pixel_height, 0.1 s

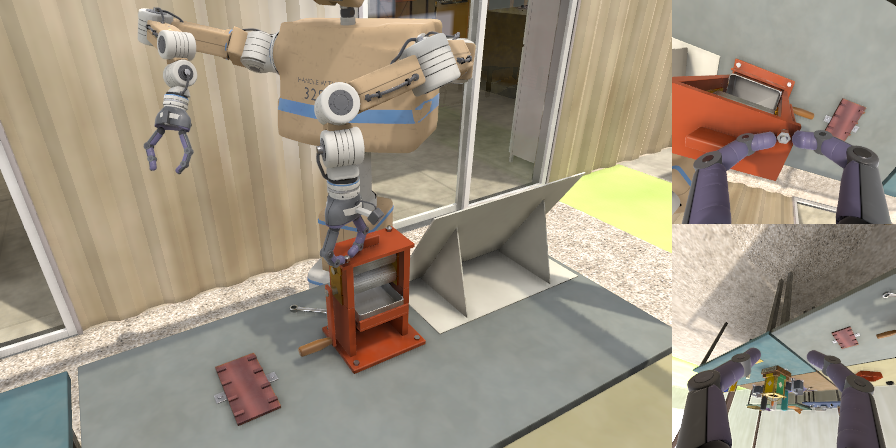R -449 451 1143, -18 84 -50, 97 7 -23, 54, tips 0 -35 146, 0 35 146. L -5 532 805, 0 100 0, -65 0 -76, 16, tips 0 17 129, 0 -16 130. Base. Camera 788, -2 49 87, 100 5 0

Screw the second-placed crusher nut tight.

R165166337500500500501t500500500i500501500 L346260256500440500501t500500501i500500500 B500500500
